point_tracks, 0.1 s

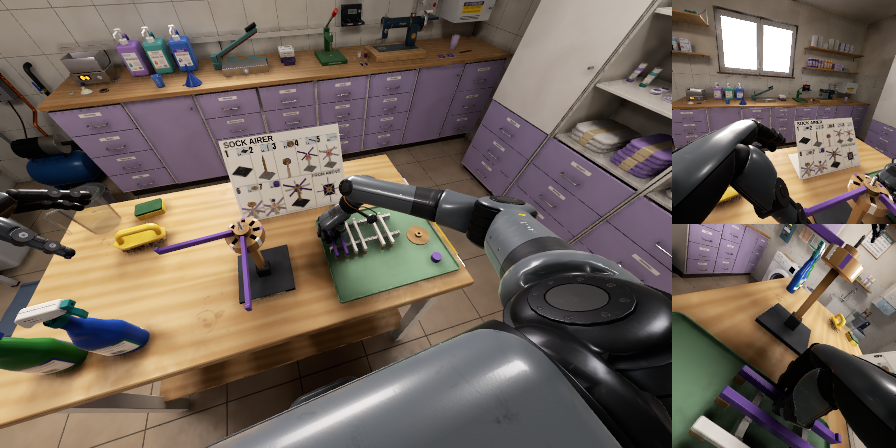R -14 49 814, 0 62 78, -96 22 -17, 5, tips 16 35 123, 24 57 125, 6 57 125, -13 40 60. L -480 -1 431, 63 21 75, 27 84 -47, 96, tips 17 13 122, 29 -106 123, 6 -107 125, -18 -107 121. Base. Head -20 52. Camera 716, 0 -62 -78
0: (330.5, 214.8, 0.720)
1: (334.4, 236.5, 0.816)
2: (327.5, 238.2, 0.812)
3: (0.016, 0.035, 0.123)
4: (0.024, 0.057, 0.125)
5: (0.006, 0.057, 0.125)
6: (-0.013, 0.040, 0.060)
10: (-49.5, 204.5, 0.342)
11: (63.5, 250.7, 0.404)
12: (79.2, 197.2, 0.459)
13: (0.017, 0.013, 0.122)
14: (0.029, -0.106, 0.123)
15: (0.006, -0.107, 0.125)
16: (-0.018, -0.107, 0.121)
base: (0.000, 0.000, 0.000)
head: (-0.350, 0.900)

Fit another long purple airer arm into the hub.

0: (330.4, 211.6, 0.708)
1: (333.7, 234.1, 0.804)
2: (328.0, 235.5, 0.800)
3: (0.018, 0.051, 0.118)
4: (0.023, 0.048, 0.121)
5: (0.006, 0.048, 0.121)
6: (-0.013, 0.041, 0.057)
10: (-49.6, 204.5, 0.341)
11: (63.4, 250.8, 0.404)
12: (79.2, 197.2, 0.458)
